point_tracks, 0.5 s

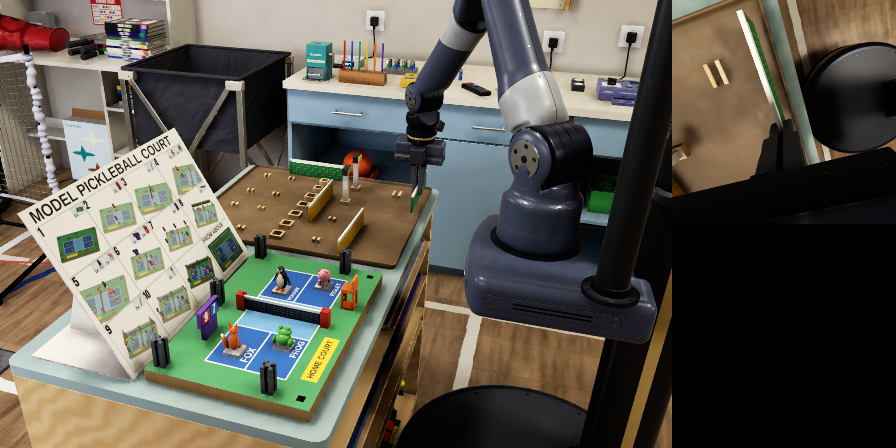R 194 -84 1510, -1 90 45, 95 14 -27, 3. Base. Camera 656, 1 -90 -44
0: (419.9, 139.9, 1.456)
1: (411.7, 187.3, 1.513)
2: (421.3, 188.5, 1.506)
base: (0.000, 0.000, 0.000)

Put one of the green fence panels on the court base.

0: (388.1, 136.3, 1.368)
1: (381.4, 186.9, 1.424)
2: (390.1, 188.0, 1.418)
